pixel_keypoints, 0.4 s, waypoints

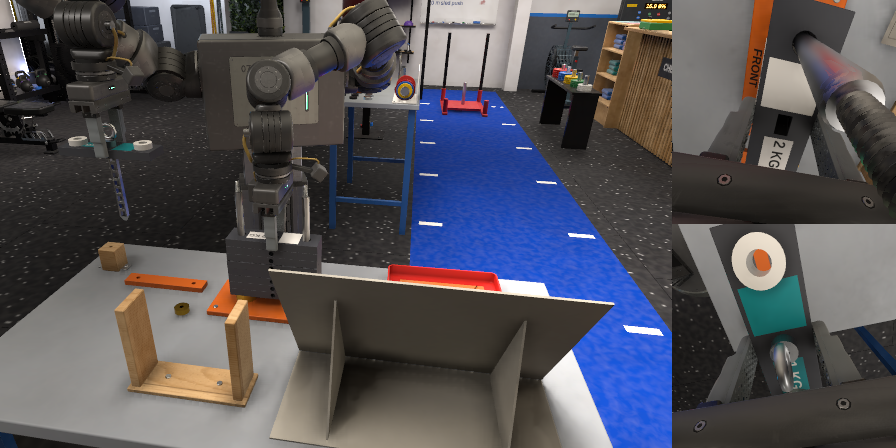R -417 -144 884, -1 90 44, -16 43 -89, 50. L -116 25 926, -1 90 44, -16 43 -89, 50. Base. Camera 591, 1 -90 -44

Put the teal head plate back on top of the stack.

R262279499285373494266386504 L437431502434532494445503509 B500500500
